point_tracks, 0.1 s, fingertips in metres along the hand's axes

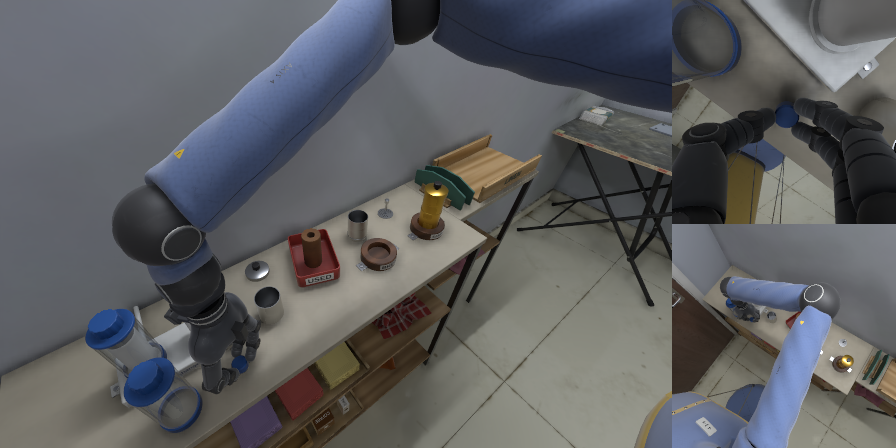R -188 263 572, 2 74 67, 26 -65 71, 19, tips 0 -21 176, 15 20 178, -15 20 178. Base. Camera 620, -1 -74 -68
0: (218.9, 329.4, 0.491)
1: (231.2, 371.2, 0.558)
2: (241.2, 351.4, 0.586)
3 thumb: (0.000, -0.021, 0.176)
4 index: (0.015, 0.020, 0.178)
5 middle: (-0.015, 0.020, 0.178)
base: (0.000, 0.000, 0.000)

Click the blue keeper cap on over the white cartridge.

0: (210.6, 314.9, 0.462)
1: (226.9, 356.8, 0.534)
2: (233.5, 344.4, 0.551)
3 thumb: (0.000, -0.009, 0.172)
4 index: (0.015, 0.011, 0.175)
5 middle: (-0.015, 0.013, 0.175)
